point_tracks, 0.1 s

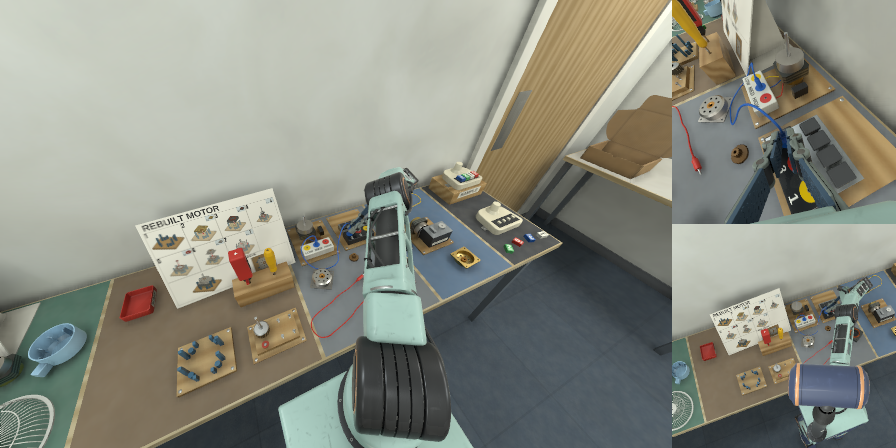R 70 15 972, -66 62 43, -19 -68 70, 10. Base. Camera 758, 0 -72 -70
0: (373.0, 207.9, 0.921)
1: (352.9, 229.2, 0.962)
2: (351.1, 224.2, 0.983)
base: (0.000, 0.000, 0.000)

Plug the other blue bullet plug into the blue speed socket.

0: (372.3, 210.8, 0.931)
1: (352.4, 231.1, 0.976)
2: (351.2, 227.7, 0.990)
